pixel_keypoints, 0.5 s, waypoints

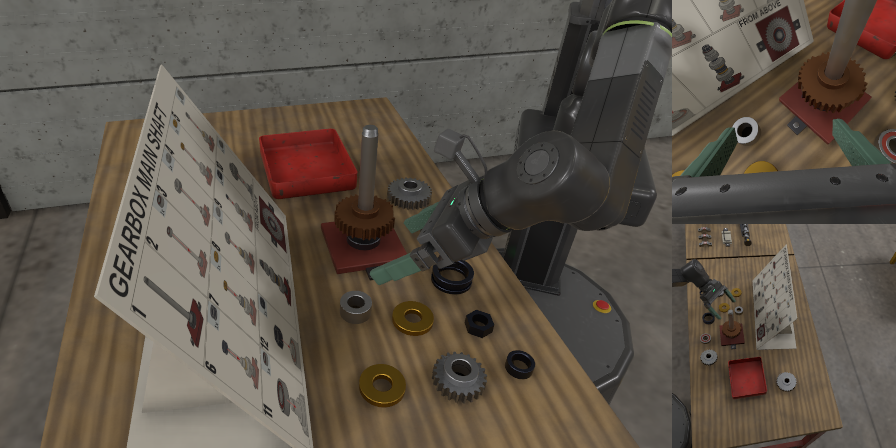R 83 31 709, -64 36 68, 45 -54 71, 107. Base. Camera 537, 2 -79 -61

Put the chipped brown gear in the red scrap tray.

R599426612517514608552445595 B499500500
